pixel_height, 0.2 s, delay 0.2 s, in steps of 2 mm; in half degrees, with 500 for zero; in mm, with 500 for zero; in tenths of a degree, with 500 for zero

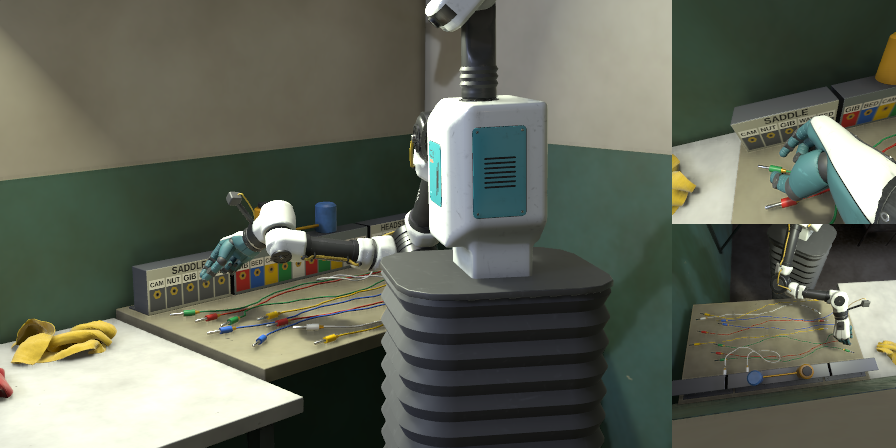R -297 522 2028, -67 72 -21, -27 3 96, 12, tips 15 28 124, 15 66 125, 6 44 74, -10 40 66, -22 39 59. Base. Camera 1442, 0 20 98, 100 1 0

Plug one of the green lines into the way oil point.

R203274460500500500501t501500500i500501500m500500500r500500500l500500500 B500500500
